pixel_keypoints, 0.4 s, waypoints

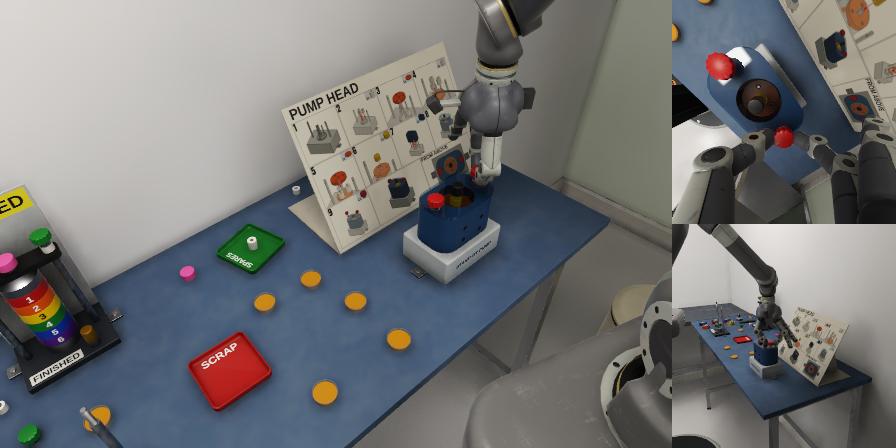R 256 -101 867, 7 71 70, 3 -71 71, 21, tips 0 -24 175, 30 108 170, 0 21 177, -30 95 176. Base. Camera 703, -7 -73 -68

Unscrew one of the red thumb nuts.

R653326501648420509634410491t500510497i500500500m500483494r500500500 B500500500
